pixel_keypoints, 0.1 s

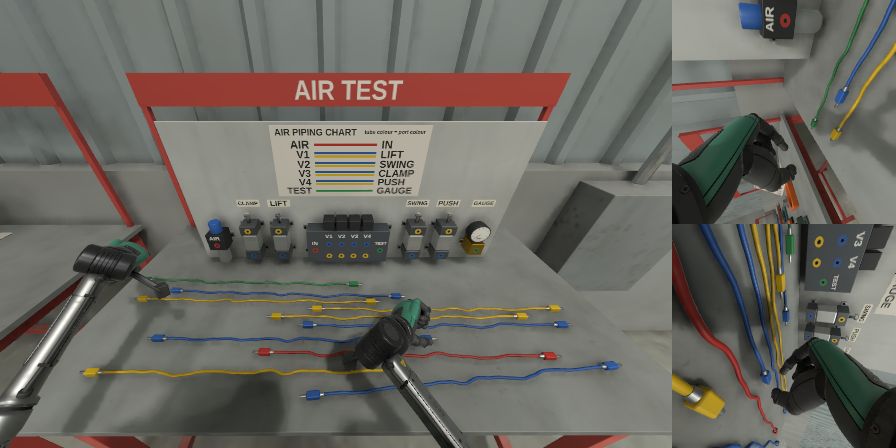R 211 258 533, 77 54 34, 1 -54 84, 12, tips 15 27 124, 15 66 125, 6 43 74, -10 40 66, -21 39 59. L -543 127 561, -76 54 36, -1 54 -84, 13, tips 15 -27 124, 15 -66 125, 6 -44 74, -10 -40 66, -21 -39 59. Base. Head 0 30. Camera 1395, 0 -84 -54

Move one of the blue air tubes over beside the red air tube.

R552639524586675529584661517t500505500i500496500m500500499l501500499 L305539500277584494290565505t500500500i499499500m500500500r500500500l500501500 B500500500 E501500
